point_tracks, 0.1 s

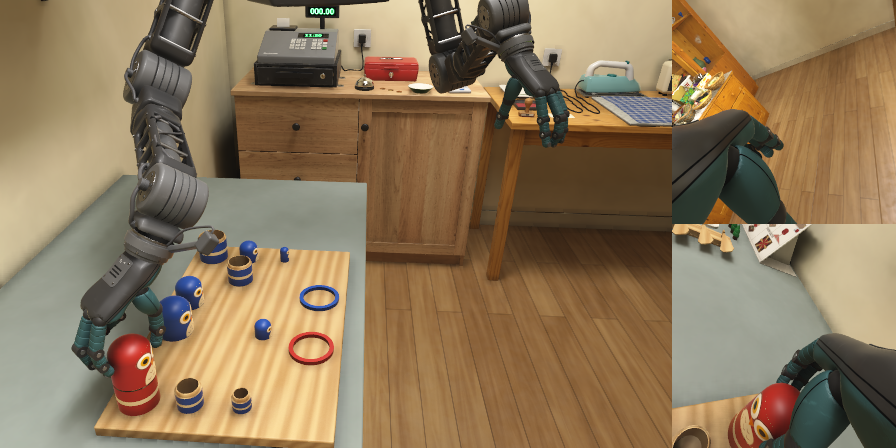R -282 175 724, 0 88 48, -72 33 -61, 57, tips 16 10 124, 24 81 125, 6 81 125, -11 43 56. L 346 -171 982, -1 89 47, -52 -40 75, 96, tips 15 12 123, 21 -106 124, 4 -106 125, -13 -107 122. Base. Camera 1405, 1 -89 -47
0: (110.9, 278.0, 0.667)
1: (154.4, 338.0, 0.748)
2: (100.5, 365.0, 0.700)
3: (0.016, 0.010, 0.124)
4: (0.024, 0.081, 0.125)
5: (0.006, 0.081, 0.125)
6: (-0.011, 0.043, 0.056)
10: (534.4, 63.8, 0.926)
11: (498.6, 122.2, 1.025)
12: (548.1, 139.2, 0.938)
13: (0.015, 0.012, 0.123)
14: (0.021, -0.106, 0.124)
15: (0.004, -0.106, 0.125)
16: (-0.013, -0.107, 0.122)
base: (0.000, 0.000, 0.000)

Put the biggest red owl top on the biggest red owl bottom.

0: (115.1, 256.5, 0.661)
1: (163.8, 316.8, 0.747)
2: (98.0, 348.3, 0.689)
3: (0.015, 0.002, 0.124)
4: (0.024, 0.090, 0.125)
5: (0.006, 0.091, 0.125)
6: (-0.011, 0.042, 0.060)
